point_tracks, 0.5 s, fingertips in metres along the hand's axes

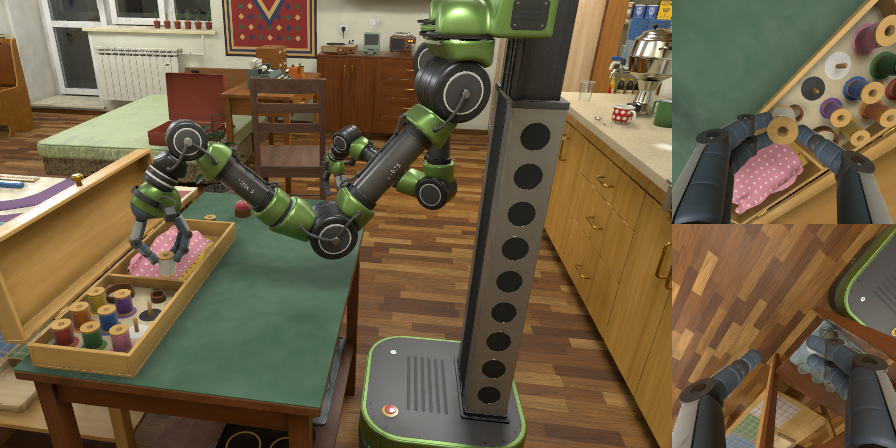R -7 -103 1807, -2 91 42, 56 36 -75, 50, tips 0 -34 146, 12 32 147, -12 33 147. L -340 61 1003, 0 91 42, -85 22 -47, 22, tips 0 20 145, 12 -21 147, -12 -17 146. Base. Camera 1371, 1 -91 -42
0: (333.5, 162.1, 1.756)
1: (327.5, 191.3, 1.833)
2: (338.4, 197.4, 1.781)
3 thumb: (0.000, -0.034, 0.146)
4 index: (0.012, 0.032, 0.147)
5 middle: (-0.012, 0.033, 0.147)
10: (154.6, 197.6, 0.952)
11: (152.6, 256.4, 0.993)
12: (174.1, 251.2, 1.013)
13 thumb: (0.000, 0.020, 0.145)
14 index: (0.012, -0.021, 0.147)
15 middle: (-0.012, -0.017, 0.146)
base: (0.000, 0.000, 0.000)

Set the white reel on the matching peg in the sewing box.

0: (333.5, 162.1, 1.756)
1: (327.5, 191.2, 1.833)
2: (338.5, 197.4, 1.781)
4 index: (0.012, 0.033, 0.147)
10: (129.2, 217.6, 0.882)
11: (132.1, 279.7, 0.923)
12: (146.8, 275.0, 0.939)
13 thumb: (0.000, 0.010, 0.141)
14 index: (0.012, -0.010, 0.144)
15 middle: (-0.012, -0.011, 0.144)
